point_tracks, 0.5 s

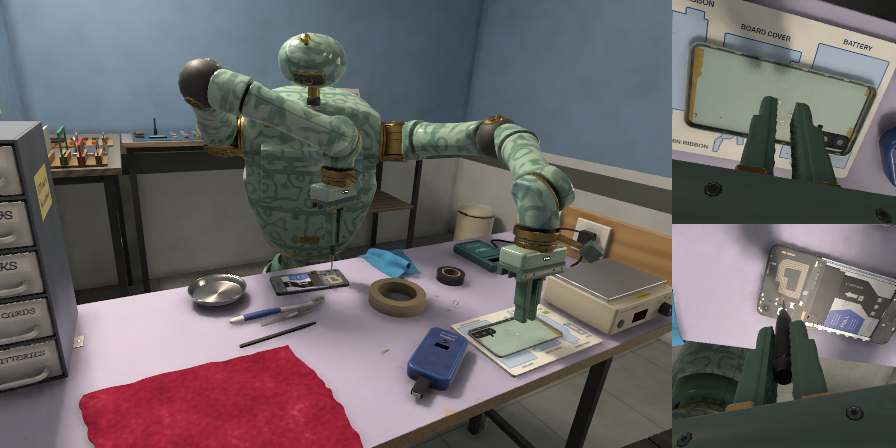R -5 29 873, -6 94 33, -65 21 -73, 11. L 326 154 698, -2 97 23, -88 9 -46, 12. Base. Camera 419, 5 -94 -34
0: (336.0, 182.0, 0.833)
1: (337.2, 234.8, 0.884)
2: (327.7, 238.2, 0.861)
10: (533.5, 245.4, 0.671)
11: (518.1, 314.2, 0.691)
12: (530.5, 310.6, 0.706)
base: (0.000, 0.000, 0.000)

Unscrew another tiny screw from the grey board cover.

0: (336.3, 178.4, 0.831)
1: (335.7, 232.1, 0.878)
2: (329.6, 234.2, 0.863)
10: (533.4, 245.3, 0.671)
11: (518.0, 314.2, 0.691)
12: (530.4, 310.5, 0.706)
